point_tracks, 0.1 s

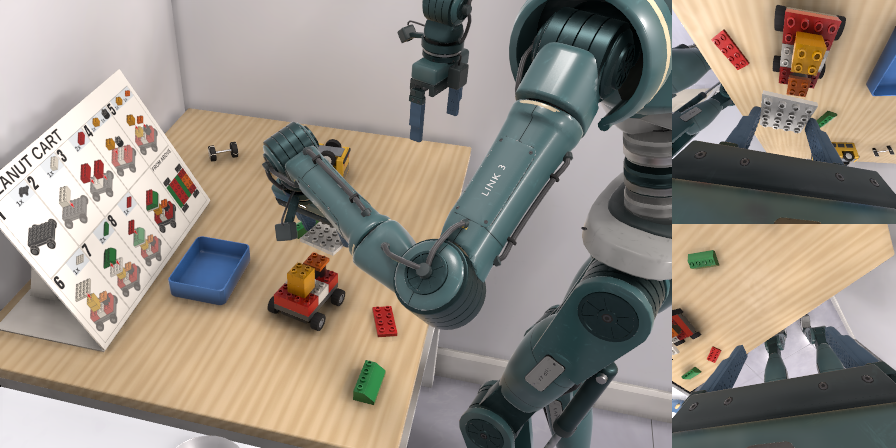R 173 -180 1307, -1 81 59, 61 -46 64, 110. L -12 10 1180, 23 52 82, -83 -34 45, 63. Base. Camera 840, 1 -81 -59
0: (440.5, 55.2, 1.236)
1: (413.9, 134.1, 1.265)
2: (453.3, 106.2, 1.348)
10: (307.2, 186.5, 1.081)
11: (305.9, 220.4, 1.198)
12: (348.9, 238.5, 1.161)
base: (0.000, 0.000, 0.000)

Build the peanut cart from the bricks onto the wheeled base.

0: (440.5, 55.2, 1.236)
1: (413.9, 134.1, 1.265)
2: (453.3, 106.1, 1.348)
10: (283.7, 194.1, 1.041)
11: (285.7, 230.3, 1.155)
12: (324.6, 245.2, 1.125)
